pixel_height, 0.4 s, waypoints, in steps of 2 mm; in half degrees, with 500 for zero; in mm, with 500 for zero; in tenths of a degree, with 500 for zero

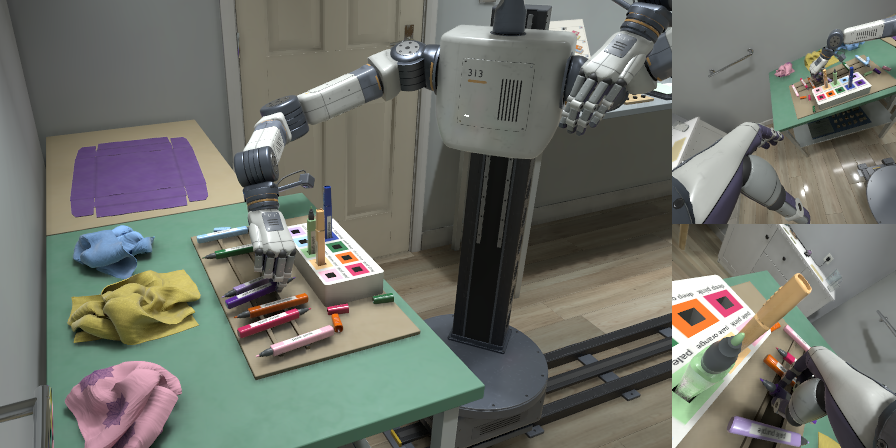R -114 610 969, -13 99 -7, 47 0 -89, 4, tips 15 32 124, 16 58 126, 7 44 70, -10 40 62, -21 39 56. L 434 294 1010, 0 98 21, 79 -13 59, 96, tips 15 12 123, 21 -106 124, 4 -106 125, -13 -107 122, -28 -104 102. Base. Camera 1456, 0 45 89, 100 0 0

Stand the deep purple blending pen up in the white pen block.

R281242456513501473496t501505499i500496498m500500497r500501497l500501497 L588112581500499500500 B500500500
